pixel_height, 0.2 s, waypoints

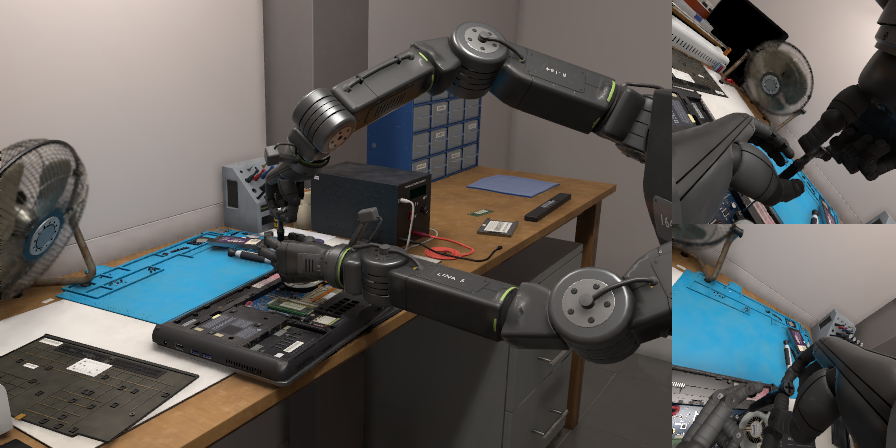R -86 315 1088, -5 100 2, -52 -5 85, 2, tips 14 28 89, 15 48 90, 5 38 53, -9 36 47, -18 35 43. L -84 339 1080, -36 -1 93, 93 0 36, 23, tips 13 -22 105, 20 -57 106, 5 -57 105, -8 -34 55, -18 -33 50. Camera 450, 0 28 96, 100 0 0

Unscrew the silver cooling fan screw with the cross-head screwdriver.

R280224130500470499498t503514494i503487493m500500500r500499500l501499501 L281238110500500500501t500500500i500501500m500501500r500499500l500500500
